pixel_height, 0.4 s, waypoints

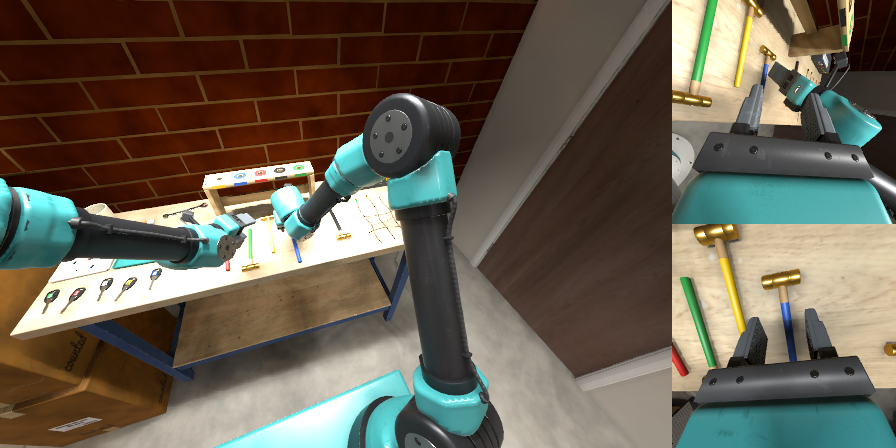R -164 554 583, -16 87 47, 94 0 33, 48. L -264 447 459, 27 48 84, 58 -77 25, 49. Camera 626, 0 69 73, 100 0 0

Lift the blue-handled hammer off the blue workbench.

R290230029501499501500 L243226179
